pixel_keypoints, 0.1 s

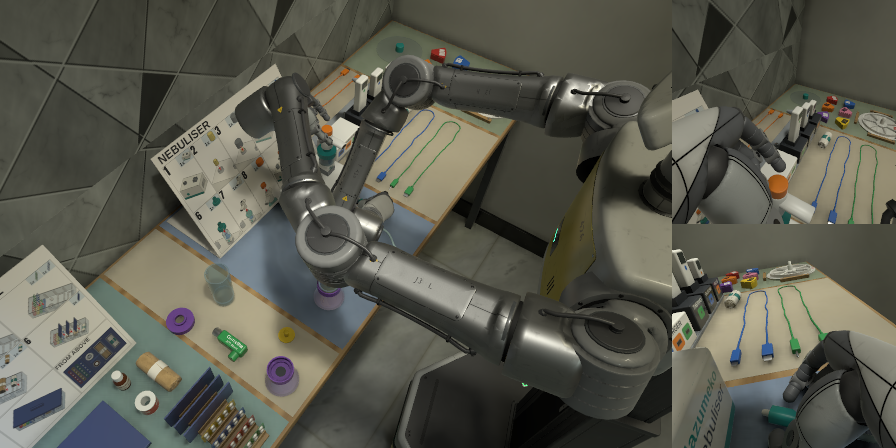R 73 -55 1393, -38 -3 93, 85 -42 33, 16, tips 16 28 122, 17 74 124, 7 47 80, -11 44 71. L -21 -220 1176, 61 41 68, 12 80 -59, 38, tips 13 -14 134, 16 -89 136, 7 -47 80, -11 -44 72. Base. Camera 1915, 2 -59 -81

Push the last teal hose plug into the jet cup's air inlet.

R546468501519473500532463502t500500499i500500500m500501500r500500500 L455310500491366502489343498t500500500i500500500m500500501r500500501 B500500500
